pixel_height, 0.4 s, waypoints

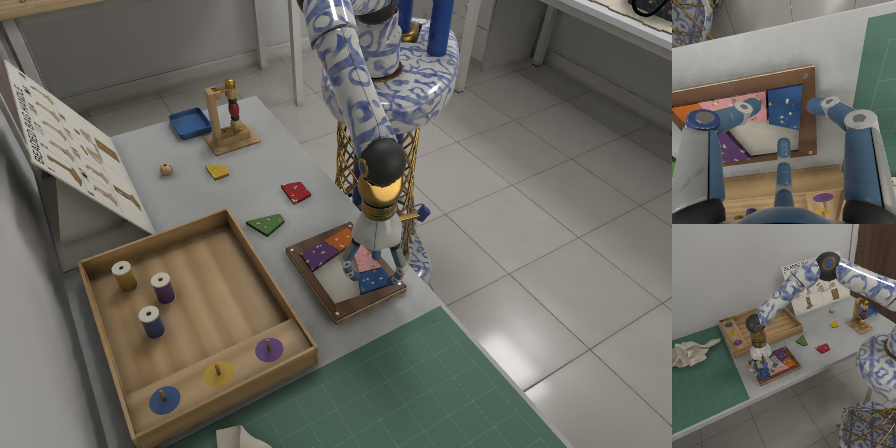R 74 758 652, 0 100 -2, -17 -2 -99, 60, tips 0 -38 147, 33 19 147, -33 19 147. Base. Camera 808, 0 70 71, 100 0 0

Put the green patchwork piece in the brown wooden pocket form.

R348246072449485511499t500500500i500500500m501499500 B500500500
